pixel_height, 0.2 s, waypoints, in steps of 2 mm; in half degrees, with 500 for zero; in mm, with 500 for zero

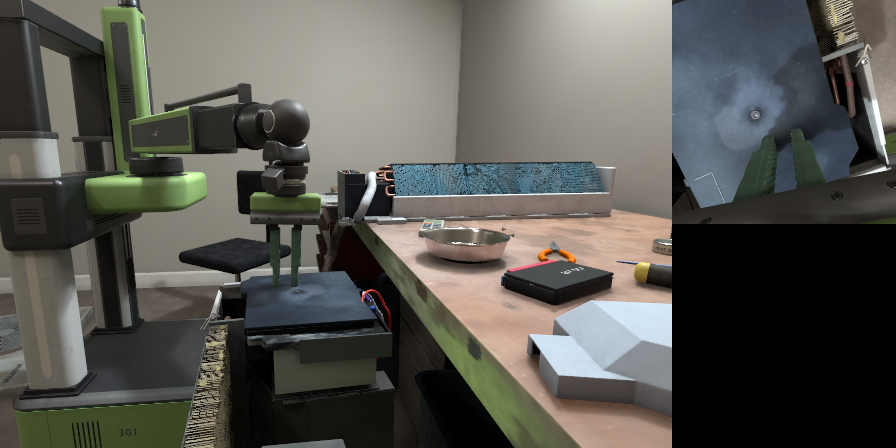R -87 213 644, -4 100 -2, -99 -4 -10, 19. Camera 873, 0 18 98, 100 1 0

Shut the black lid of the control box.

R285268339499500500499
